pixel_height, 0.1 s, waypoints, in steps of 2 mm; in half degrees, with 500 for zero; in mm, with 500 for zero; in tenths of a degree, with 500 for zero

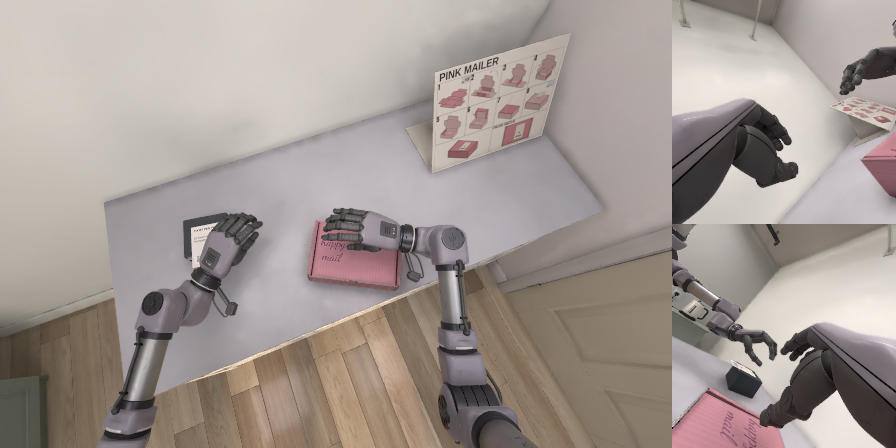R 10 662 216, -80 59 11, -58 -81 8, 84, tips 15 -3 124, 25 96 126, 5 96 125, -15 97 121, -38 95 107. L -195 662 242, 45 50 74, -26 87 -43, 26, tips 15 -26 125, 22 -67 125, 5 -67 125, -13 -67 122, -32 -68 110. Base. Camera 1605, 0 93 36, 100 0 0

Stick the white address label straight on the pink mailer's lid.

R339240471499501500501t500500500i500500500m500500500r500500500l500500500 L254229471501501500501t500500500i500500500m500500500r500500500l500500500 B445510614
